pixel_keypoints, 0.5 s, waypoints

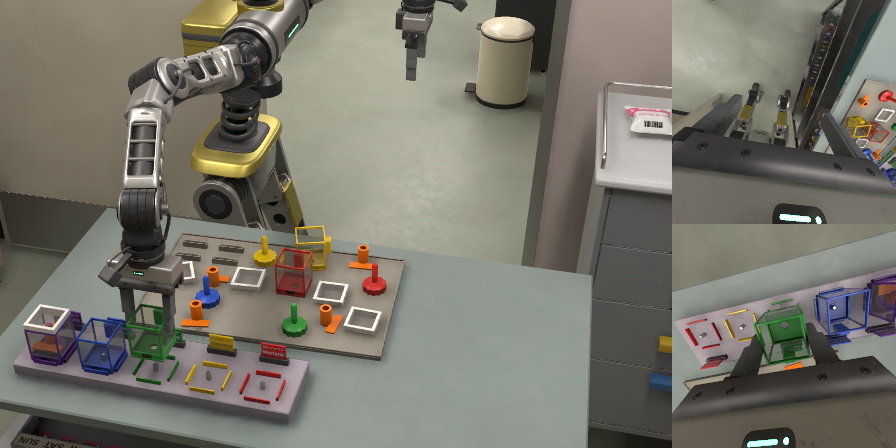R -308 161 1531, -2 88 47, -97 -13 20, 58. L 171 -343 1972, 0 83 56, -24 54 -80, 110. Base. Camera 1123, 0 -83 -56

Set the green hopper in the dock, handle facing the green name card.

R309558503334655503294646503 L581178500
